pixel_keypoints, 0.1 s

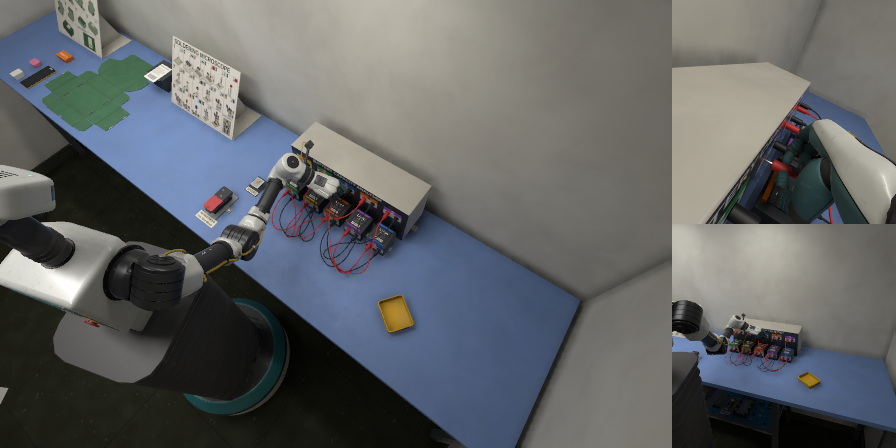R 13 -116 1306, 41 32 85, 82 28 -50, 1, tips 18 34 106, 19 56 108, 7 45 63, -11 44 56, -22 42 51. Base. Camera 1207, -3 -49 -87

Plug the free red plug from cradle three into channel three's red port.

R487432500501451498504452503t500506497i501493496m500500500r500500500l501500500 B500500500
